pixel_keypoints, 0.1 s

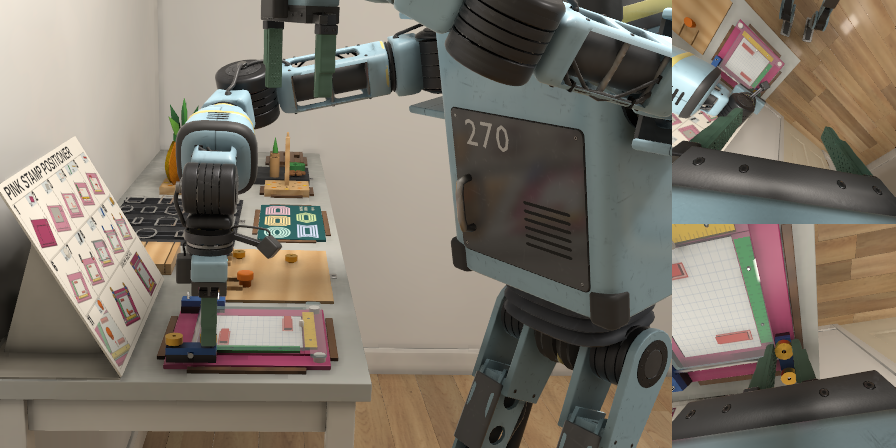R -179 153 1207, -5 97 24, 13 25 -96, 22. L -48 -176 1062, -4 97 25, 54 23 -81, 110. Base. Camera 1325, 4 -97 -25

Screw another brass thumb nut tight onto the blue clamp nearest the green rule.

R375541500381656497368669504 L463143500 B500500500
